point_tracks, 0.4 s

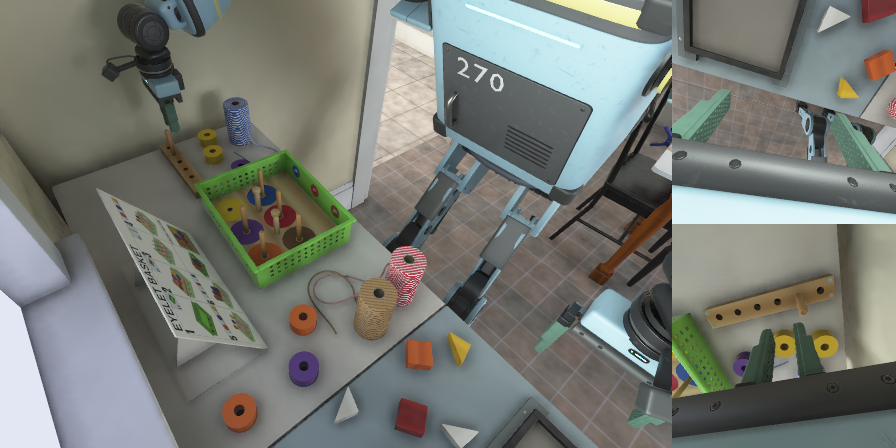R -380 -234 872, -6 67 74, -59 -62 51, 22. L 316 192 471, -6 66 75, -68 -58 46, 110. Base. Camera 1327, 6 -66 -75
0: (155.8, 71.3, 0.783)
1: (174.1, 126.0, 0.861)
2: (167.3, 117.3, 0.882)
10: (654.8, 334.1, 0.381)
11: (540.1, 339.4, 0.501)
12: (643.1, 419.1, 0.441)
base: (0.000, 0.000, 0.000)

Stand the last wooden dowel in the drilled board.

0: (146.4, 68.0, 0.792)
1: (165.1, 122.4, 0.870)
2: (158.7, 113.8, 0.891)
10: (654.7, 334.3, 0.381)
11: (540.1, 339.6, 0.501)
12: (643.0, 419.2, 0.441)
